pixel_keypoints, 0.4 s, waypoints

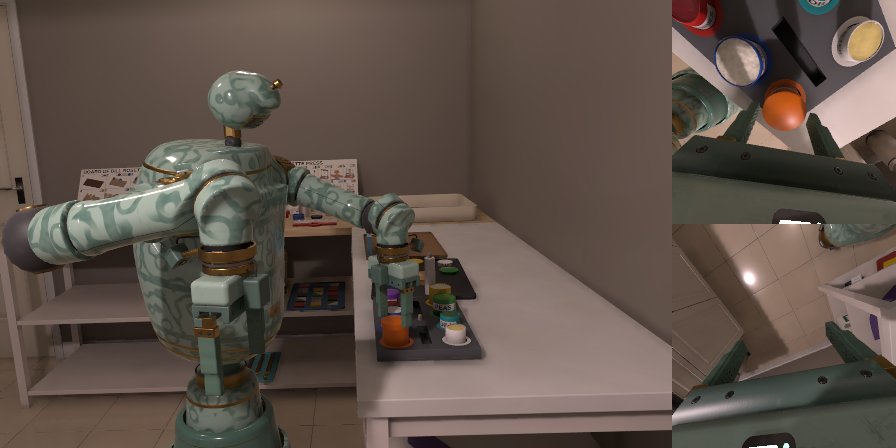R -124 174 706, 5 98 18, 27 -19 94, 110. L 121 189 1163, 5 98 20, 54 14 -83, 67. Base. Camera 490, -4 -98 -19

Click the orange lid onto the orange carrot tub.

R393568500 L555546499571639499544622499 B500500500
